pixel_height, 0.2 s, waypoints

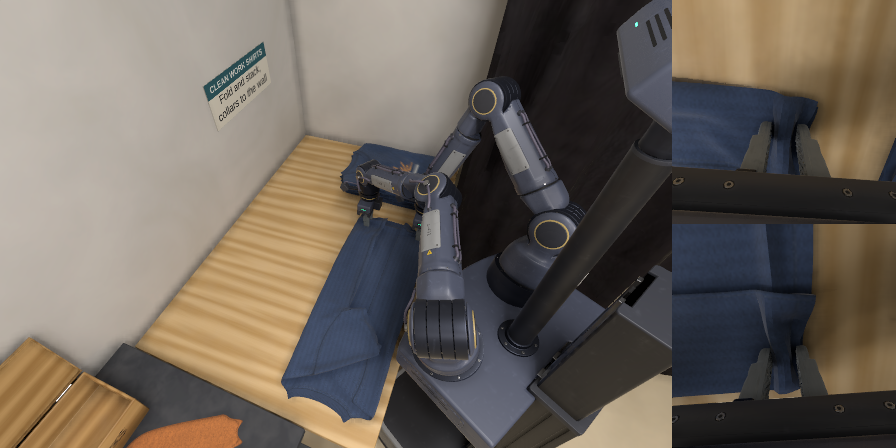R 250 963 819, -1 100 0, 39 0 92, 24. L 74 963 894, 0 100 0, 39 0 92, 25. Base. Camera 980, -3 74 67, 100 5 0

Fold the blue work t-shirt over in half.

R419234014500500500497 L367219014499500500497 B500500500
